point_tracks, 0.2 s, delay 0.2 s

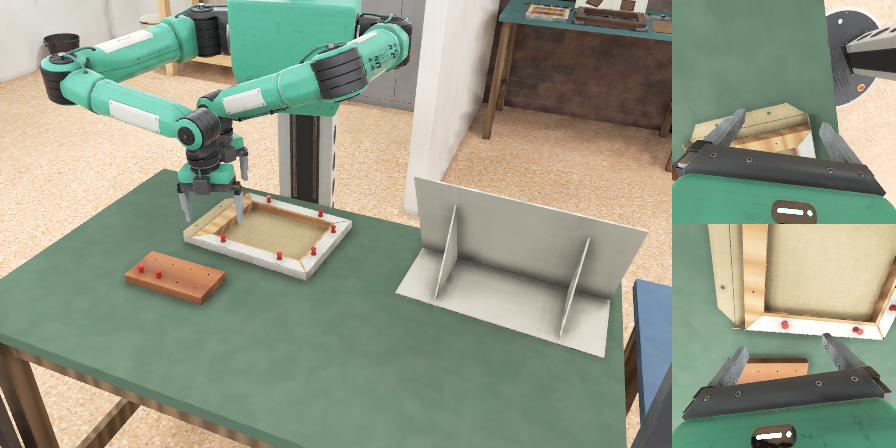R -272 -18 1291, 5 85 52, 99 3 -15, 110. L -290 -108 1504, -1 84 55, 76 -35 55, 110. Base. Camera 784, 3 -84 -54
0: (204.6, 166.6, 1.228)
1: (186.3, 214.0, 1.301)
2: (241.6, 215.8, 1.281)
10: (219.0, 139.6, 1.438)
11: (244.7, 174.1, 1.539)
12: (201.8, 189.8, 1.468)
base: (0.000, 0.000, 0.000)

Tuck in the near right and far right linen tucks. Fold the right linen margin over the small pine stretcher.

0: (193.1, 180.9, 1.252)
1: (176.6, 225.8, 1.328)
2: (229.5, 229.4, 1.302)
10: (219.1, 139.7, 1.438)
11: (244.9, 174.2, 1.539)
12: (201.9, 189.9, 1.468)
